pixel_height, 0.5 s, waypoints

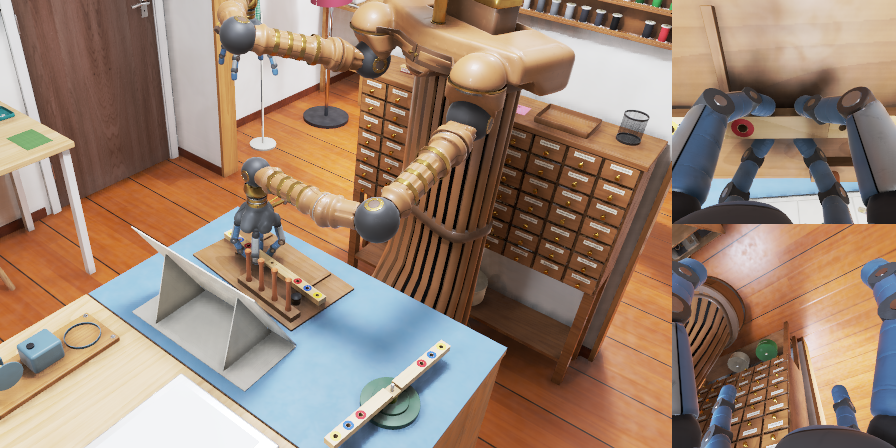R -279 883 2224, -1 100 -1, 34 1 94, 195, tips 0 -110 179, 109 0 179, 0 109 179, -109 0 179. L -170 1170 1474, 0 100 0, 100 0 1, 42, tips 0 30 178, 28 2 178, -2 -32 178, -32 -2 178. Base. Camera 1204, 3 58 81, 100 -5 0

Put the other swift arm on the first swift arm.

R247065321500500500500 L262239103492500507485t500493497i493496497m502510496r510504496 B500500500
